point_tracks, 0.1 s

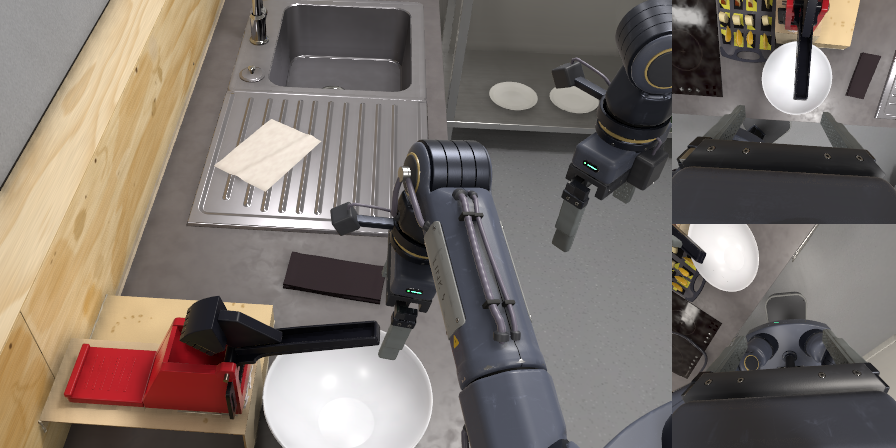R 300 -11 822, -1 69 72, 75 -47 46, 110. L 66 101 853, -19 67 72, 8 -72 69, 110. Camera 1970, 1 -69 -72
0: (625.1, 132.0, 0.736)
1: (559.8, 240.3, 0.792)
2: (625.4, 188.4, 0.852)
10: (417.0, 242.3, 0.766)
11: (390.8, 265.8, 0.897)
12: (388.2, 352.7, 0.808)

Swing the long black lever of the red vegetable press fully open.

0: (625.1, 132.0, 0.736)
1: (559.6, 240.2, 0.792)
2: (625.3, 188.3, 0.852)
10: (415.1, 237.6, 0.756)
11: (391.1, 263.3, 0.887)
12: (389.4, 350.6, 0.797)
